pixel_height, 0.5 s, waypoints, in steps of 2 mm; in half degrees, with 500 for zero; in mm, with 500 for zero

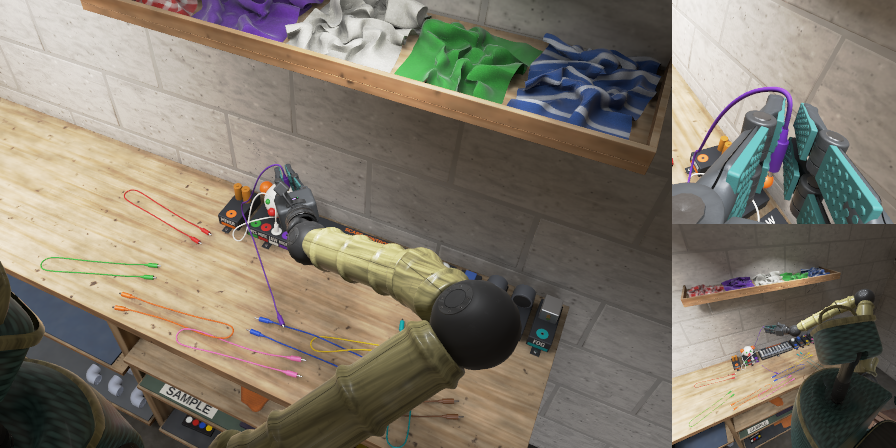R -116 977 1005, -26 16 95, 95 -11 28, 11. Camera 2249, 0 75 66, 100 0 0

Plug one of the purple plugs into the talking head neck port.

R278190584502528511489
